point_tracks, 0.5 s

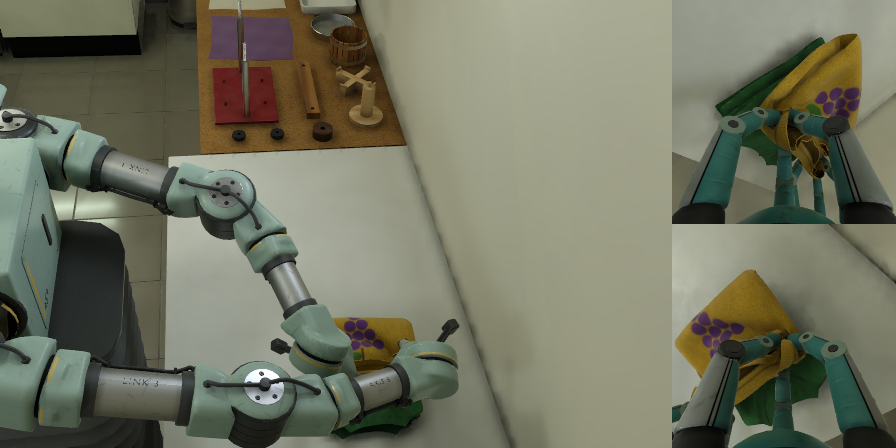R 138 264 1318, -2 18 98, 39 91 -16, 12, tips 0 -12 146, 10 6 145, -16 7 145. L -2 272 1293, 9 36 93, -17 -91 37, 14, tips 0 12 146, 11 -7 145, -18 -9 145. Base. Camera 1995, 6 -70 -71
0: (419.5, 368.5, 1.200)
1: (406.9, 359.3, 1.321)
2: (413.9, 375.5, 1.316)
3: (0.000, -0.012, 0.146)
4: (0.010, 0.006, 0.145)
5: (-0.016, 0.007, 0.145)
10: (326.9, 362.3, 1.182)
11: (332.2, 365.0, 1.300)
12: (335.3, 383.6, 1.287)
13: (0.000, 0.012, 0.146)
14: (0.011, -0.007, 0.145)
15: (-0.018, -0.009, 0.145)
base: (0.000, 0.000, 0.000)

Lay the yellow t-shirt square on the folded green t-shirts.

0: (422.1, 371.5, 1.198)
1: (406.7, 360.3, 1.320)
2: (418.3, 386.6, 1.309)
3: (0.000, -0.024, 0.146)
4: (0.020, 0.012, 0.146)
5: (-0.020, 0.011, 0.146)
10: (326.9, 365.7, 1.179)
11: (332.4, 367.0, 1.298)
12: (337.3, 395.5, 1.277)
13: (0.000, 0.024, 0.147)
14: (0.021, -0.012, 0.147)
15: (-0.021, -0.012, 0.147)
